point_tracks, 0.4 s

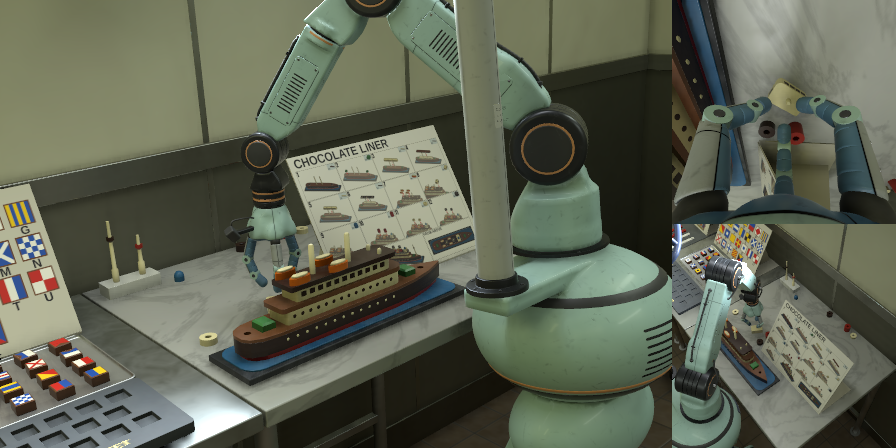R -114 106 1499, 5 95 30, -23 -28 93, 33, tips 0 -25 147, 21 12 147, -21 13 147. Base. Camera 1430, -6 -95 -30
0: (269.7, 218.5, 1.463)
1: (276.9, 284.2, 1.474)
2: (272.3, 274.4, 1.524)
3: (0.000, -0.025, 0.147)
4: (0.021, 0.012, 0.147)
5: (-0.021, 0.013, 0.147)
base: (0.000, 0.000, 0.000)

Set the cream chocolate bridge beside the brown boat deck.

0: (269.9, 222.0, 1.465)
1: (276.3, 287.7, 1.476)
2: (273.3, 277.5, 1.527)
3: (0.000, -0.025, 0.146)
4: (0.021, 0.012, 0.146)
